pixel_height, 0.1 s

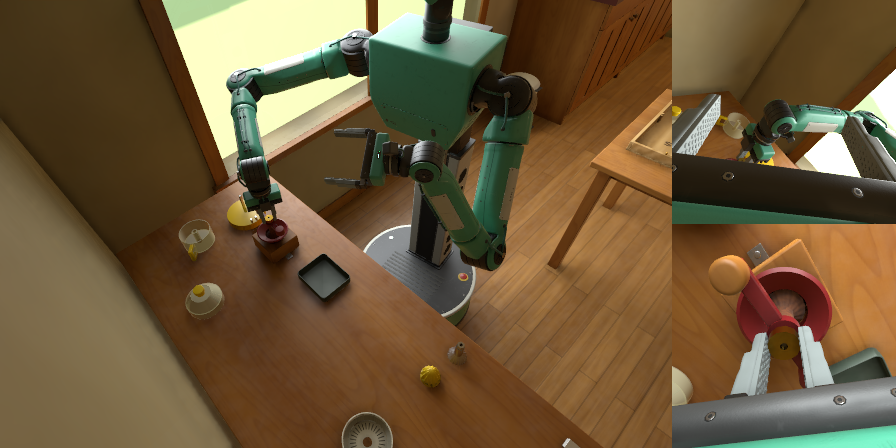R -299 975 884, 0 100 0, 94 0 33, 26. L -50 606 728, -96 7 27, 22 -41 88, 110. Base. Camera 1126, -6 76 65, 100 8 0

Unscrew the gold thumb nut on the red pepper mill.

R268217151501444500489 L334156521500500500500 B500500500
